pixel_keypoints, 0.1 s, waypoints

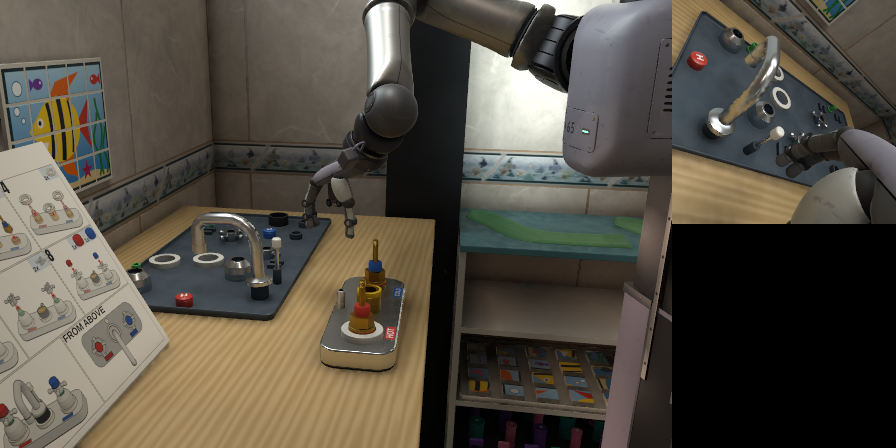R -8 2 931, -1 96 29, -74 -20 64, 62, tips 12 2 105, 20 76 105, 5 77 105, -8 34 55. Base. Camera 396, 1 -96 -29

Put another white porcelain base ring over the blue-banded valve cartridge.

R456368580473488574442471582t500501500i500500500m500501500r500500499 B500500500
